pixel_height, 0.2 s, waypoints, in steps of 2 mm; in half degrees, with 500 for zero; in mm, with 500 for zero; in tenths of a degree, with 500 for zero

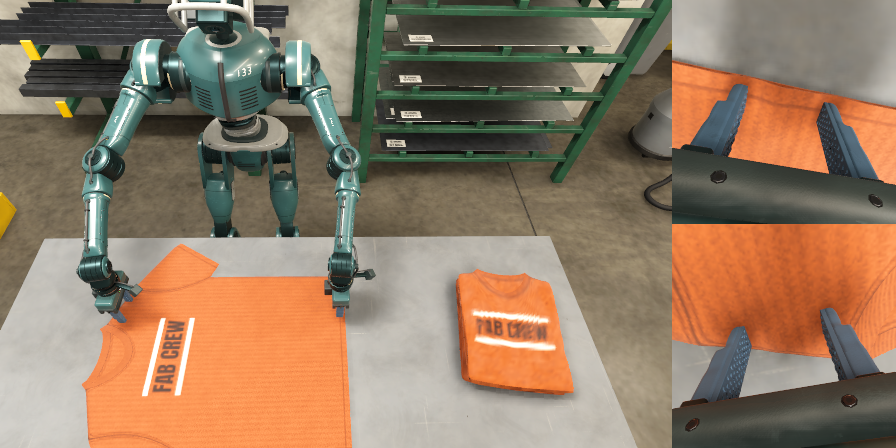R -583 1159 585, 1 100 -2, 2 -2 -100, 58. L 42 1159 612, 0 100 -1, 3 -1 -100, 58. Base. Camera 1974, 2 79 62, 100 -3 0

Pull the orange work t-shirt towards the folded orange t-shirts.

R124308405500500500499 L338303405500500500499 B500500500
